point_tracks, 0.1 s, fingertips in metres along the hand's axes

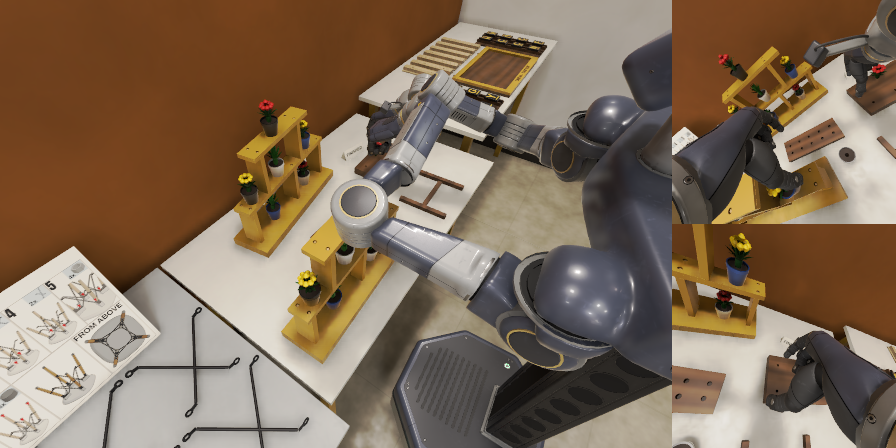R 137 -268 1109, -8 74 67, -59 -57 57, 45, tips 15 6 125, 15 87 126, 7 44 74, -10 40 66, -22 39 59. L 127 -172 861, 5 64 76, 84 39 -38, 50, tips 15 -2 125, 15 -91 125, 6 -44 74, -10 -40 66, -21 -39 59. Base. Camera 846, -2 -67 -74
0: (383.1, 106.4, 1.029)
1: (383.3, 146.1, 1.091)
2: (370.4, 137.6, 1.127)
3 thumb: (0.015, 0.006, 0.125)
4 index: (0.015, 0.087, 0.126)
5 middle: (0.007, 0.044, 0.074)
6 ring: (-0.010, 0.040, 0.066)
7 little: (-0.022, 0.039, 0.059)
10: (388.0, 114.0, 0.770)
11: (397.2, 160.1, 0.848)
12: (372.7, 151.5, 0.875)
13 thumb: (0.015, -0.002, 0.125)
14 index: (0.015, -0.091, 0.125)
15 middle: (0.006, -0.044, 0.074)
16 ring: (-0.010, -0.040, 0.066)
17 little: (-0.021, -0.039, 0.059)
base: (0.000, 0.000, 0.000)

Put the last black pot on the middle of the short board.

0: (382.0, 106.4, 1.072)
1: (382.6, 144.3, 1.137)
2: (370.8, 135.6, 1.174)
4 index: (0.015, 0.088, 0.126)
7 little: (-0.021, 0.039, 0.059)
10: (395.3, 112.1, 0.806)
11: (402.7, 156.9, 0.884)
12: (379.0, 148.7, 0.910)
14 index: (0.015, -0.092, 0.125)
16 ring: (-0.010, -0.040, 0.065)
